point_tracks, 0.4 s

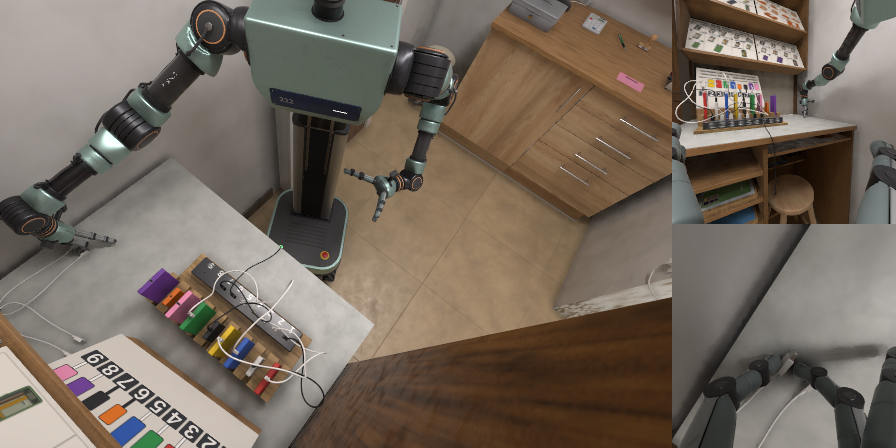R -779 57 948, -24 33 91, 97 9 23, 56, tips 0 -12 146, 12 104 128, -12 17 146. L 73 -102 1062, -85 25 -46, -44 -81 38, 126, tips 0 96 132, 12 -103 128, -12 -103 128. Base. Camera 1848, 12 -42 -90
0: (50.1, 229.8, 0.838)
1: (58.3, 241.4, 0.939)
2: (87.8, 243.2, 0.956)
3: (0.000, -0.012, 0.146)
4: (0.012, 0.104, 0.128)
5: (-0.012, 0.017, 0.146)
10: (384.9, 185.1, 1.117)
11: (346.7, 175.7, 1.089)
12: (367.3, 209.7, 1.034)
13: (0.000, 0.096, 0.132)
14: (0.012, -0.103, 0.128)
15: (-0.012, -0.103, 0.128)
base: (0.000, 0.000, 0.000)

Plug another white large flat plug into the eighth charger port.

0: (50.8, 230.5, 0.841)
1: (59.6, 241.8, 0.942)
2: (87.6, 243.6, 0.959)
5: (-0.012, 0.007, 0.147)
10: (384.7, 185.3, 1.116)
11: (346.5, 175.8, 1.089)
12: (367.1, 209.9, 1.034)
